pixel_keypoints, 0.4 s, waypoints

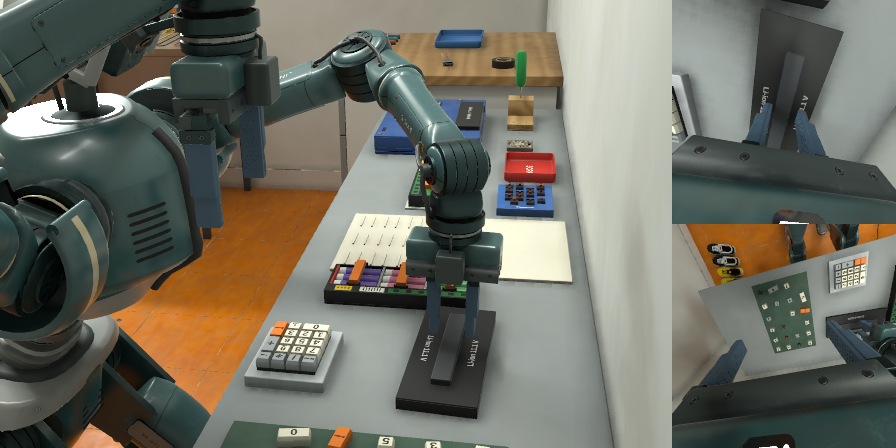R -90 -33 725, 4 92 39, 22 -39 90, 110. L 146 125 1034, 3 92 40, 96 8 -26, 33. Base. Camera 577, -4 -92 -39

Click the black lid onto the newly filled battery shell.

R384240500 L616522502636654502594648502 B500500500
